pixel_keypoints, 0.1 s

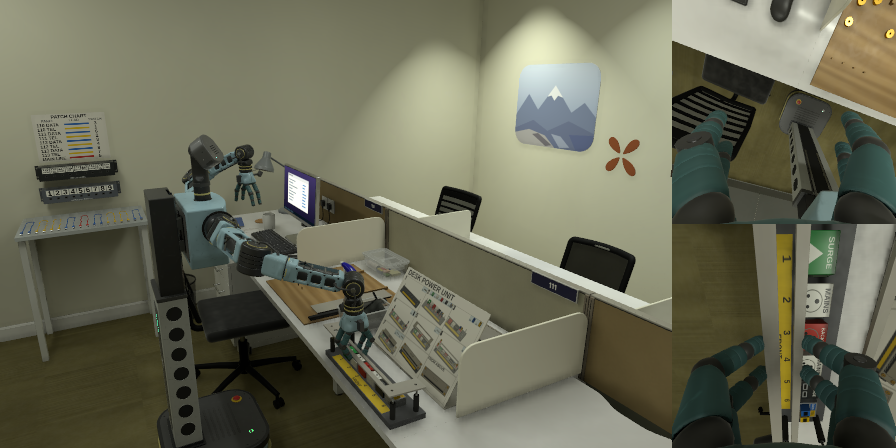R 57 390 1545, 3 96 29, 91 -15 39, 33, tips 19 -25 130, 19 24 131, -19 24 131, -19 -25 130. L -406 -109 2312, 2 96 29, 71 19 -68, 112, tips 19 66 131, 19 -66 131, -19 -66 131, -19 66 131. Base. Camera 1672, -2 -96 -28

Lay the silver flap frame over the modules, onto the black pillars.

R517636498513691499523687495t500527489i500459477m500459477r500540478 L410425500420467500403460500 B500500500
